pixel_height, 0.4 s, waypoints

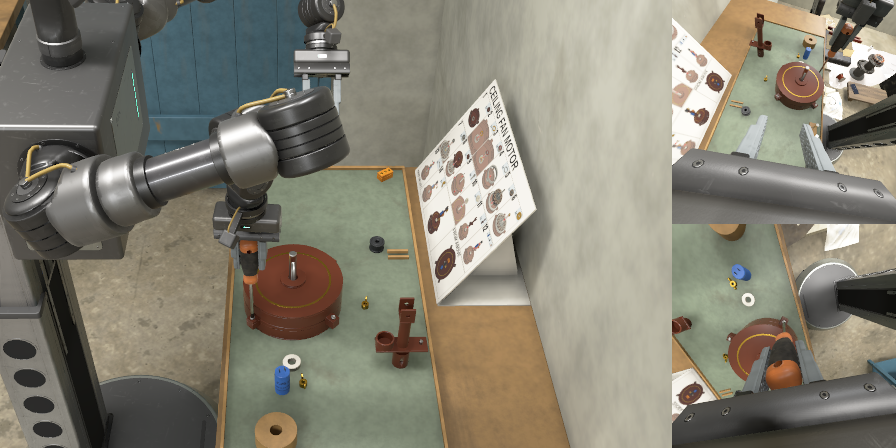R -114 1085 1051, 0 100 0, -100 0 4, 33. L 7 1005 1393, 3 71 -71, -100 0 -5, 46. Base. Camera 1294, 2 69 73, 100 -4 0

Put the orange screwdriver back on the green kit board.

R249260210500493500468 L321116289 B500500500
